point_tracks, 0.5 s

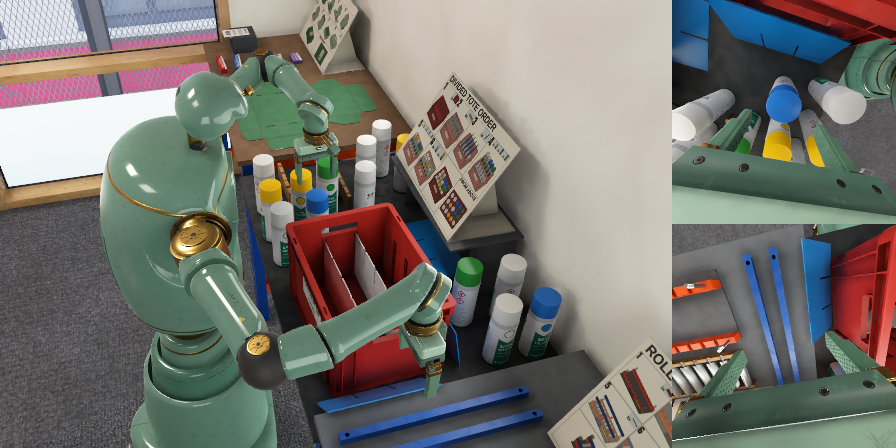R 154 271 1181, 2 77 64, -31 -60 73, 110. L -55 -133 1721, -1 77 64, -94 22 -28, 86. Base. Camera 1264, 1 -77 -64
0: (420.4, 323.4, 1.104)
1: (430.4, 392.7, 1.133)
2: (402.4, 340.0, 1.228)
10: (315.0, 138.4, 1.644)
11: (297.1, 179.1, 1.707)
12: (333.2, 171.6, 1.736)
base: (0.000, 0.000, 0.000)

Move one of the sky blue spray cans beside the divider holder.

0: (420.4, 323.5, 1.104)
1: (430.4, 392.9, 1.133)
2: (402.4, 340.1, 1.228)
10: (315.3, 158.7, 1.679)
11: (297.7, 198.3, 1.739)
12: (333.0, 190.6, 1.770)
